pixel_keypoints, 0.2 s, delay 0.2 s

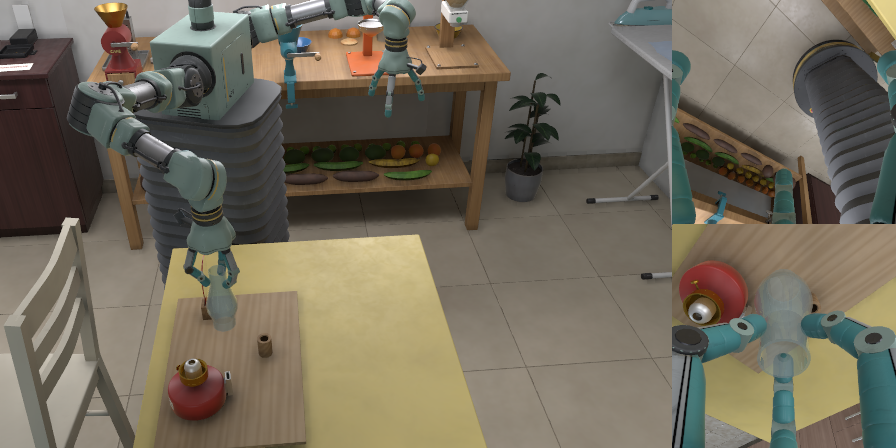R -245 111 1369, 2 82 58, 93 -23 30, 32, tips 0 -24 146, 21 12 146, -22 12 146. L 162 -347 1849, 1 82 57, -25 56 -79, 142, tips 0 82 147, 71 -41 147, -71 -41 147. Base. Camera 1107, -1 -82 -57

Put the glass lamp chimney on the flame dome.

R345532425345610430364602428t500512495i484492492m515492493 L558253500551332500561297500
